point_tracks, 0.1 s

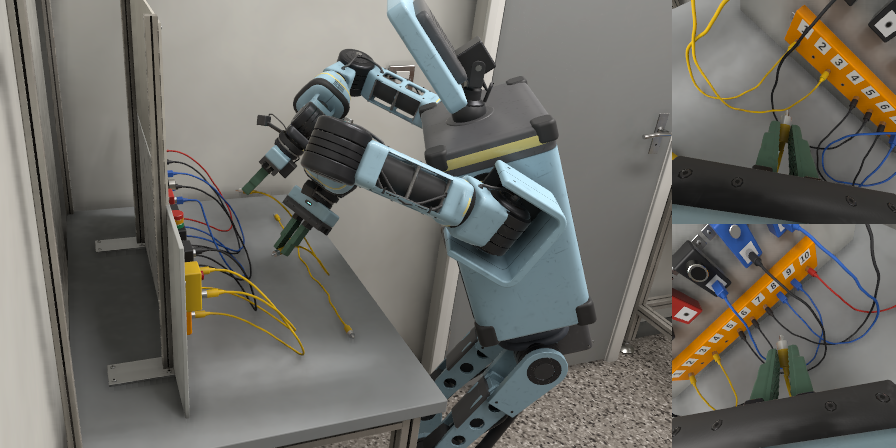R -199 -84 1558, -69 68 24, 9 -25 96, 12. L -110 49 1426, -59 80 2, -69 -52 50, 12. Base. Camera 848, 7 -89 -44
0: (283.7, 149.7, 1.529)
1: (246.7, 187.9, 1.542)
2: (249.8, 185.1, 1.574)
10: (316.6, 200.1, 1.423)
11: (277.7, 242.1, 1.434)
12: (287.7, 250.3, 1.418)
base: (0.000, 0.000, 0.000)

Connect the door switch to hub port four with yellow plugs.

0: (275.3, 148.8, 1.499)
1: (238.9, 189.4, 1.502)
2: (239.3, 187.8, 1.521)
10: (303.6, 201.2, 1.428)
11: (263.9, 239.9, 1.449)
12: (268.3, 245.7, 1.437)
